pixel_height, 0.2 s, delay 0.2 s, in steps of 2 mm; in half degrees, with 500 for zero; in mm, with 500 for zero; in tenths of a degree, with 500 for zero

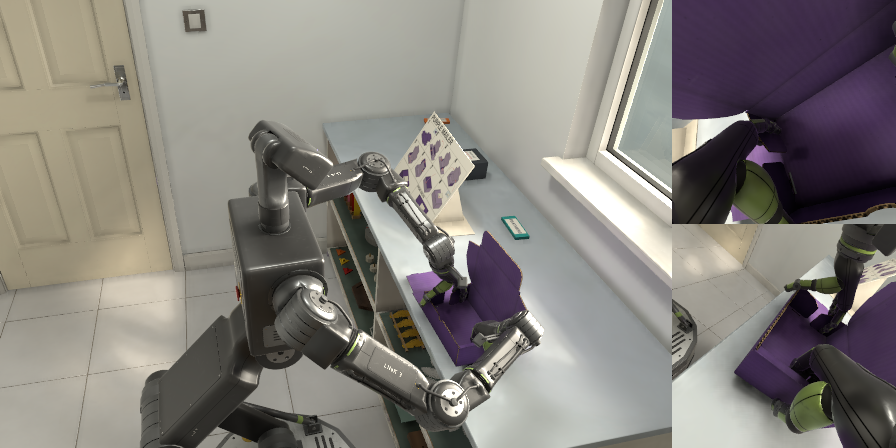R 383 1127 1052, -2 100 1, -31 -1 95, 8, tips 16 37 123, 20 61 125, 4 61 124, -12 60 121, -28 61 110. L 307 1112 1243, -30 95 2, -84 -26 -48, 96, tips 15 23 117, 25 -116 118, 4 -117 119, -12 -117 116, -28 -113 96. Base. Camera 1905, 1 56 83, 100 -1 0

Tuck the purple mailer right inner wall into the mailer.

R481355390500500500515t499491501i501505501m500506501r500505500l500507500 L439302394503502505500t501500500i478509501m512503500r500500500l500499499 B500500500
